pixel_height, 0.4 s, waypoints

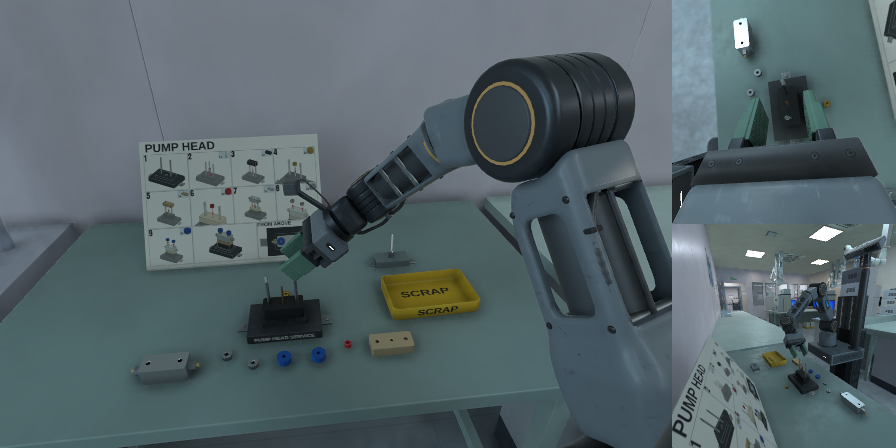R -87 396 568, -77 64 -7, -10 -1 100, 45. Base. Camera 544, -1 49 87, 100 2 0

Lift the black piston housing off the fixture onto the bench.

R295301055 B500500500
